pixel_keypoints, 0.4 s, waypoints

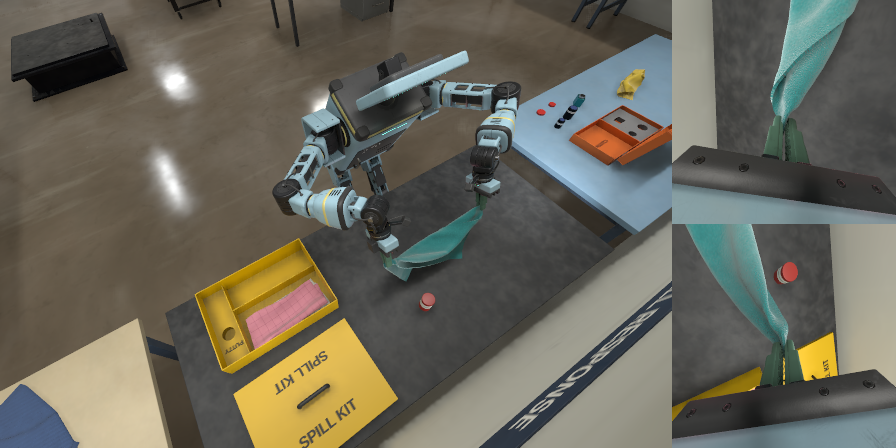R 167 124 977, 26 78 57, 44 43 -79, 5. L 549 -69 1137, 24 76 61, -44 -47 77, 6. Base. Camera 1973, -6 -53 -85

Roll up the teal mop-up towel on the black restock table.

R554506464561550453564553459 L668407439667452429671455435 B500500500
